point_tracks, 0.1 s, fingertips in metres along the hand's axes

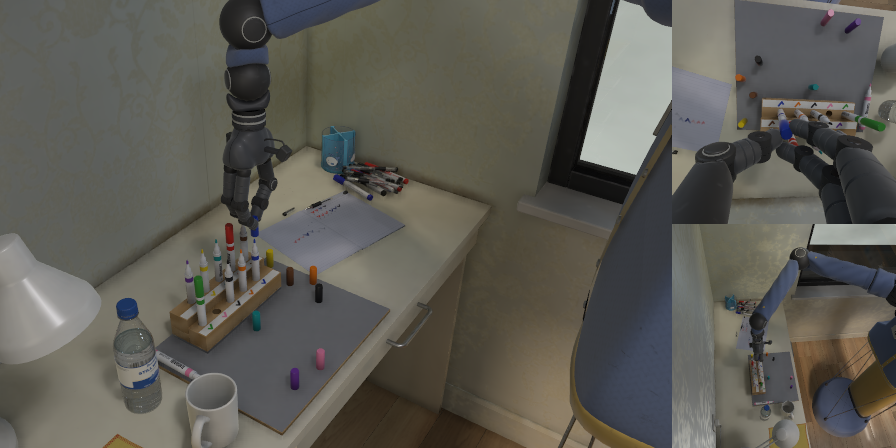R -160 -19 1319, -3 88 48, -54 39 -75, 0, tips 0 -13 176, 15 15 178, -15 1 175. Base. Camera 922, 3 -83 -56
0: (249.0, 154.5, 1.262)
1: (254.0, 211.2, 1.327)
2: (247.4, 215.2, 1.312)
3 thumb: (0.000, -0.013, 0.176)
4 index: (0.015, 0.015, 0.178)
5 middle: (-0.015, 0.001, 0.175)
base: (0.000, 0.000, 0.000)

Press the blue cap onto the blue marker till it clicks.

0: (249.1, 156.2, 1.264)
1: (253.6, 212.6, 1.329)
2: (247.0, 216.5, 1.314)
3 thumb: (0.000, -0.004, 0.172)
4 index: (0.015, 0.000, 0.172)
5 middle: (-0.015, 0.000, 0.174)
base: (0.000, 0.000, 0.001)
